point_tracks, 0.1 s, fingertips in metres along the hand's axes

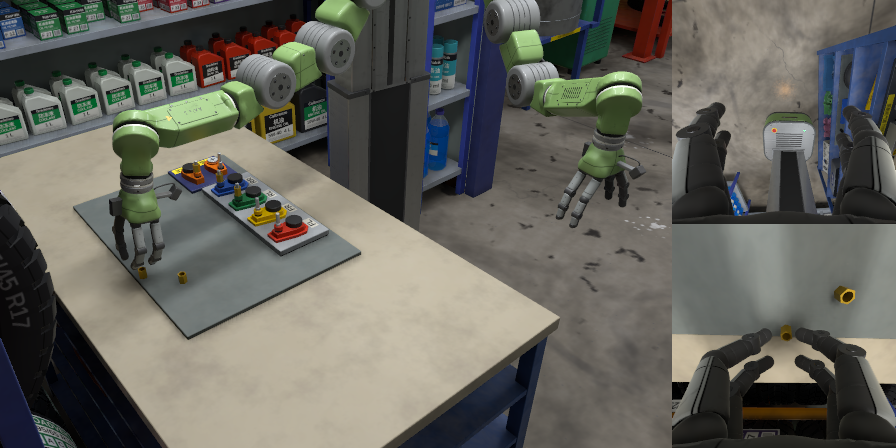R -391 63 1296, -12 88 45, 66 41 -63, 25, tips 19 -21 146, 18 21 146, -18 21 147, -18 -21 147. L 543 -35 1390, 1 83 56, -86 30 -42, 126, tips 18 74 147, 18 -74 147, -18 -74 147, -18 74 147. Base. Camera 826, -1 -83 -55
0: (136.3, 200.4, 1.242)
1: (132.0, 250.0, 1.310)
2: (142.9, 260.1, 1.282)
3 thumb: (0.019, -0.021, 0.146)
4 index: (0.018, 0.021, 0.146)
5 middle: (-0.018, 0.021, 0.147)
6 ring: (-0.018, -0.021, 0.147)
10: (603.2, 156.4, 1.323)
11: (566.8, 216.7, 1.359)
12: (614.5, 197.0, 1.420)
13 thumb: (0.018, 0.074, 0.147)
14 index: (0.018, -0.074, 0.147)
15 middle: (-0.018, -0.074, 0.147)
16 ring: (-0.018, 0.074, 0.147)
base: (0.000, 0.000, 0.000)

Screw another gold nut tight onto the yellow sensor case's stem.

0: (131.9, 206.7, 1.238)
1: (125.4, 257.6, 1.301)
2: (138.2, 267.0, 1.275)
3 thumb: (0.018, -0.021, 0.147)
5 middle: (-0.018, 0.020, 0.146)
6 ring: (-0.018, -0.020, 0.146)
10: (603.3, 156.2, 1.323)
11: (566.8, 216.5, 1.359)
12: (614.5, 196.9, 1.421)
